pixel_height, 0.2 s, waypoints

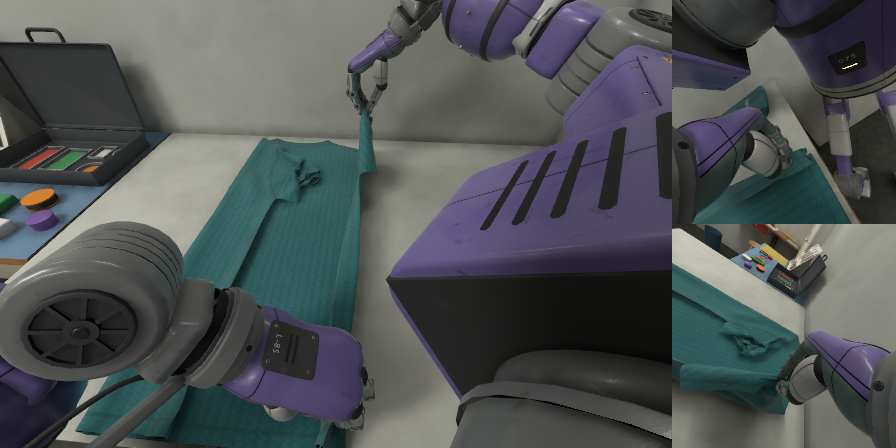R 66 221 574, 6 100 -1, -96 6 28, 0, tips 15 43 122, 19 57 125, 5 54 124, -13 51 122. L -8 318 56, 11 99 -1, -99 11 8, 0, tips 18 -46 121, 23 -60 126, 4 -56 125, -13 -52 122. Base. Head -50 45. Camera 375, 0 71 71, 100 0 0

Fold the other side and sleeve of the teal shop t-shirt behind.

R348105156500494497500t503523489i500482493m500494497r500501500 L316406058499500493500t501480490i498519492m501508496r500500500 B500500500
